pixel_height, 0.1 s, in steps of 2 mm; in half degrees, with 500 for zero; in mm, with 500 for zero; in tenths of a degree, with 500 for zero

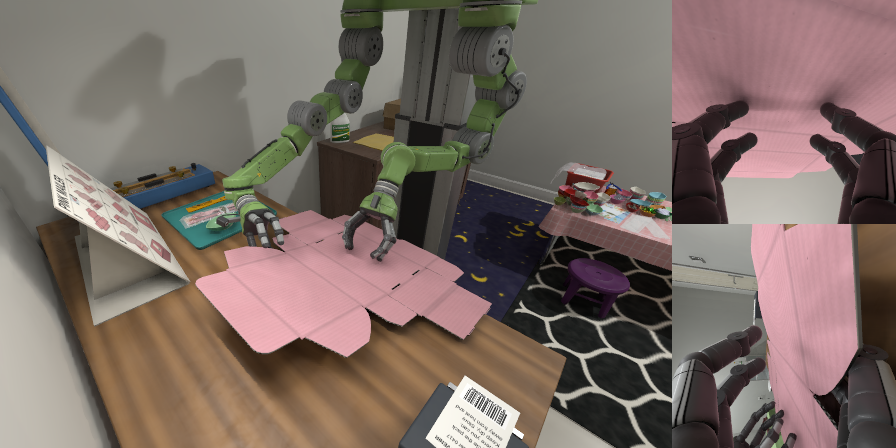R -156 434 568, 48 24 -84, -27 96 12, 40, tips 18 -28 147, 18 28 147, -18 30 147, -18 -28 147. L 67 473 619, -37 74 -56, 85 2 -53, 68, tips 18 42 147, 18 -42 146, -18 -36 146, -18 36 146. Base. Camera 1287, 0 54 84, 100 1 0

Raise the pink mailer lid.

R270250426500500500499t500500500i500500500m500495499r500500500 L363250405500500498512t500508500i500491501m500486501r500514501 B500500500
